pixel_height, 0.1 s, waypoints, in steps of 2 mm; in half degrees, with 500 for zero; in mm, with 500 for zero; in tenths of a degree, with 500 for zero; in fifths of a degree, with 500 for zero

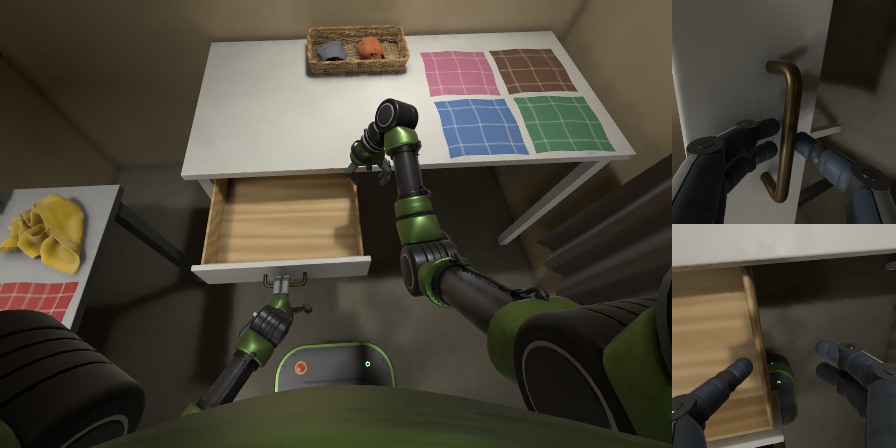R 98 717 529, 13 99 1, 99 -13 5, 56, tips 0 -37 145, 12 36 146, -12 36 146. L -153 876 261, -5 53 84, 3 85 -53, 11, tips 0 16 144, 12 -12 146, -12 -13 146. Base. Head -3 62. Camera 1574, 0 88 47, 100 0 0

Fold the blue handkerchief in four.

R368178429499500501499t500500500i500500500m500500500 L284282349500499500508t500503501i500494501m500494501 B499500500
